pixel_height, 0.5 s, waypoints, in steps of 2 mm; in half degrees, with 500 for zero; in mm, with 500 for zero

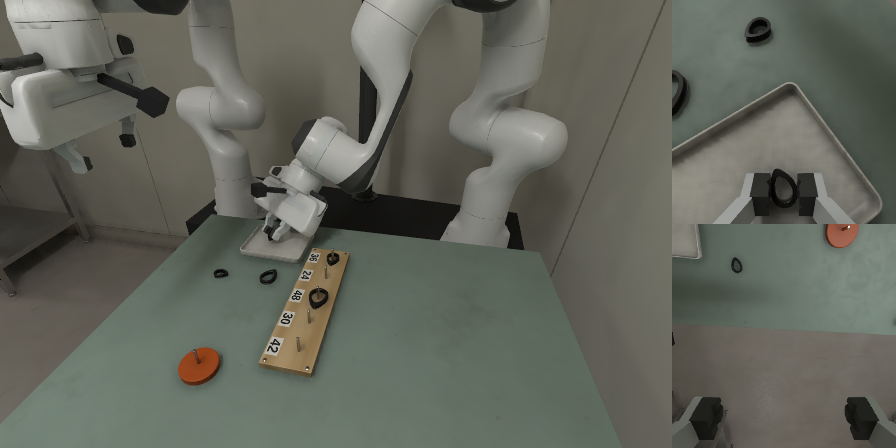R -320 174 469, 0 100 0, -16 0 -99, 80. L -151 448 672, -53 71 -48, -67 0 74, 17. Camera 1327, -1 54 84, 100 1 0

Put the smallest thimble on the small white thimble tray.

R105148577 L272233436500500500483
